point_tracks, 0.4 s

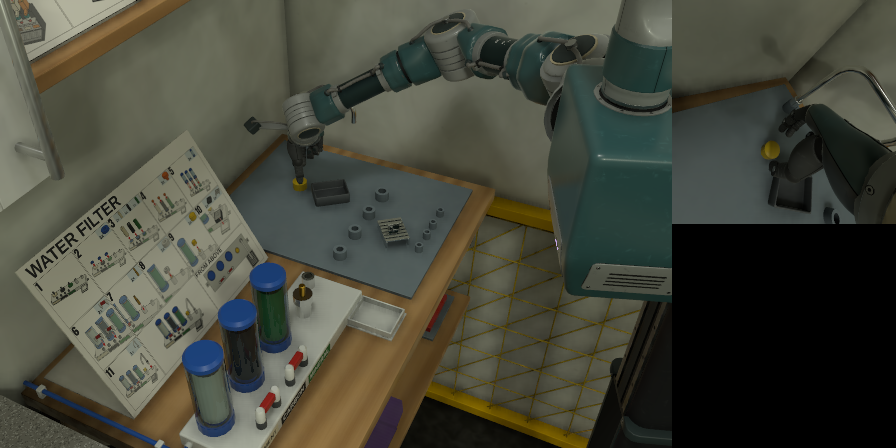R -80 -120 1567, 1 77 64, -6 -63 77, 49, tips 15 15 124, 24 79 125, 6 79 125, -9 40 66, -21 39 59. Base. Camera 962, -2 -77 -64
0: (295.7, 121.2, 1.491)
1: (298.7, 177.4, 1.541)
2: (298.1, 159.5, 1.594)
3: (0.015, 0.015, 0.124)
4: (0.024, 0.079, 0.125)
5: (0.006, 0.079, 0.125)
6: (-0.009, 0.040, 0.066)
7: (-0.021, 0.039, 0.059)
base: (0.000, 0.000, 0.000)

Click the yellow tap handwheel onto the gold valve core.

0: (296.1, 132.4, 1.507)
1: (299.0, 185.7, 1.562)
2: (298.5, 171.4, 1.604)
3: (0.015, 0.021, 0.124)
4: (0.024, 0.071, 0.125)
5: (0.006, 0.071, 0.125)
